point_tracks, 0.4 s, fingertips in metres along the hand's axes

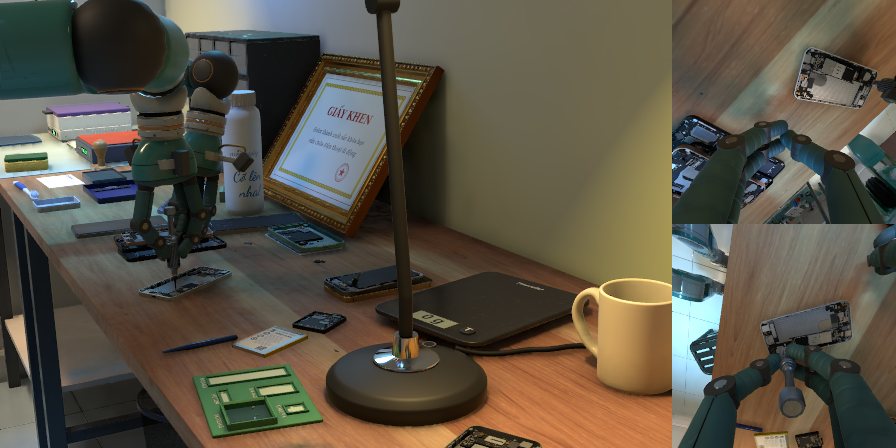R -219 31 1224, 3 97 24, 68 -20 70, 4, tips 0 -11 144, 12 10 146, -12 11 145. L -221 12 1366, -18 98 1, -34 -6 -94, 0, tips 0 4 145, 12 -4 146, -12 -5 146. Base. Camera 391, -2 -97 -25
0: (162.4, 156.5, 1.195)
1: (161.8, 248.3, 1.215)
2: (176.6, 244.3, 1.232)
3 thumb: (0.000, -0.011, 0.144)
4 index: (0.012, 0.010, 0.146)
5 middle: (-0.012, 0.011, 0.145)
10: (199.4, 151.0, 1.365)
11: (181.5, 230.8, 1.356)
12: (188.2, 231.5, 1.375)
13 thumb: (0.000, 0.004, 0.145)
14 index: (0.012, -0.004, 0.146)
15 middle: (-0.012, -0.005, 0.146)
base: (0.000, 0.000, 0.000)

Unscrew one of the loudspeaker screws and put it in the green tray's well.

0: (163.8, 158.2, 1.193)
1: (166.5, 250.0, 1.213)
2: (173.5, 245.9, 1.232)
3 thumb: (0.000, 0.009, 0.134)
4 index: (0.012, -0.007, 0.138)
5 middle: (-0.012, -0.007, 0.137)
10: (199.6, 151.0, 1.365)
11: (181.7, 230.9, 1.356)
12: (188.4, 231.5, 1.375)
13 thumb: (0.000, 0.002, 0.144)
14 index: (0.012, -0.001, 0.145)
15 middle: (-0.012, -0.004, 0.146)
